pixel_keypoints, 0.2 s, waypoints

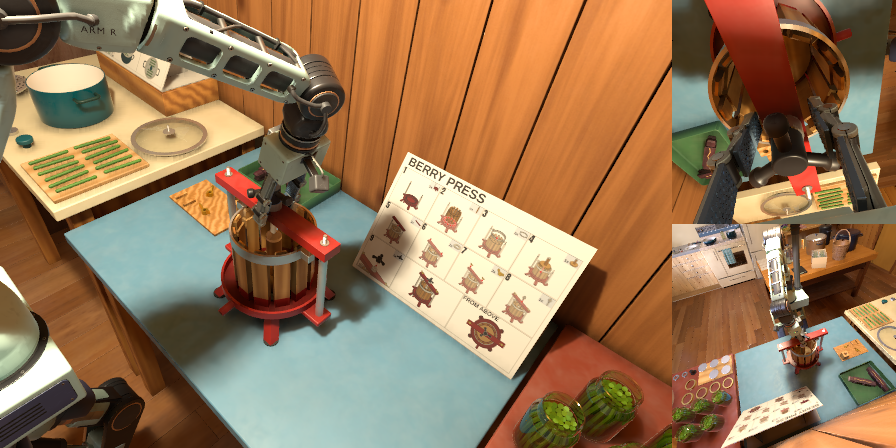R -113 -30 828, -31 56 77, -68 44 -59, 56. Base. Camera 787, 7 -75 -66

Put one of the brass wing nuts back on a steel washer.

R457395470
